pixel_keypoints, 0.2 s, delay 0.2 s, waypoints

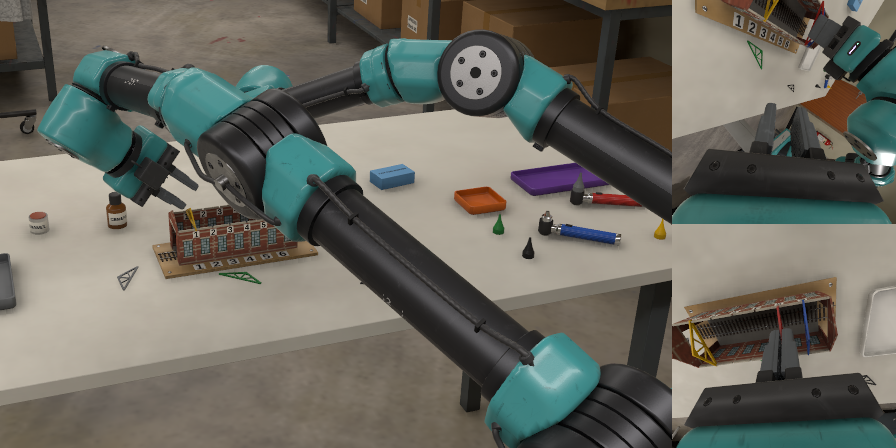R -128 -43 1632, -8 79 61, 94 -14 31, 1. L -227 -49 1448, 63 44 64, 56 -83 2, 22. Camera 784, 1 -90 -45

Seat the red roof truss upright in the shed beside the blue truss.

R422370503415464502425462501 L281388501352430500336465500
